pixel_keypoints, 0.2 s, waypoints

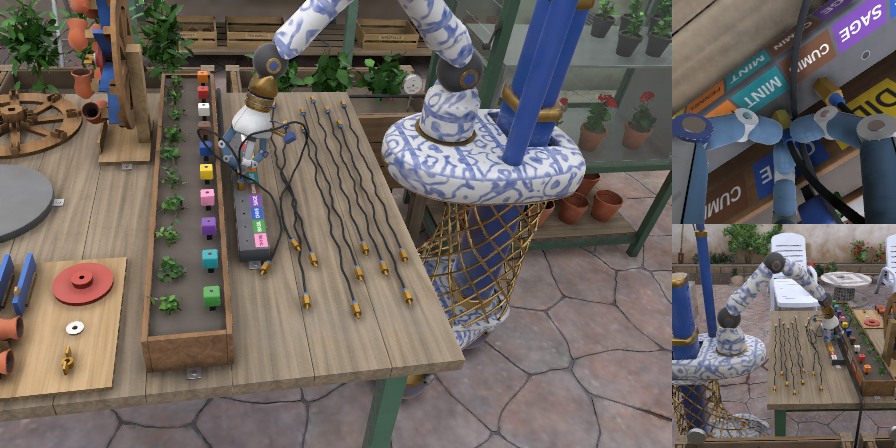R -217 -124 1310, -32 86 40, -69 7 -72, 9, tips 0 -10 131, 11 8 132, -11 7 132. Base. Camera 805, 9 -77 -63

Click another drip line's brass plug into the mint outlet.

R418352507411424510398425505t500521482i471482467m529482467 B500500500
